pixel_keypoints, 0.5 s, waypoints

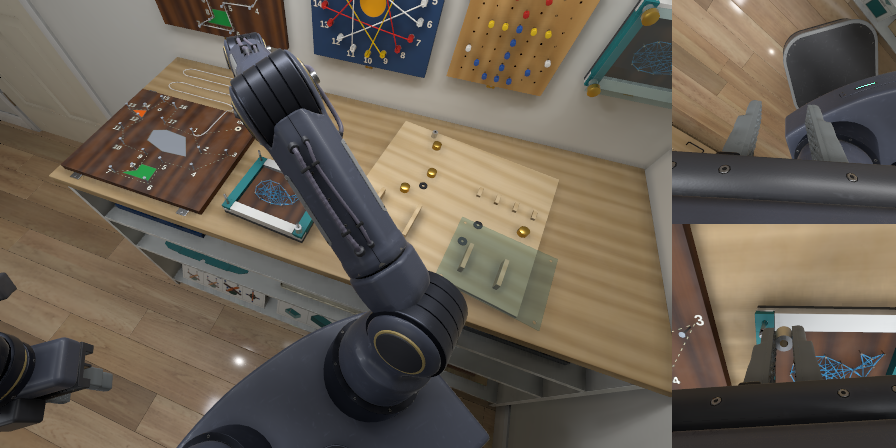R -174 -211 822, 0 53 85, 95 27 -17, 14. L -327 211 420, 0 53 85, 96 -24 15, 40. Base. Head -36 58. Camera 690, 0 -53 -85

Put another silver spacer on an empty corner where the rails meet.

R410321510415378508426382510 B500500500 E500500
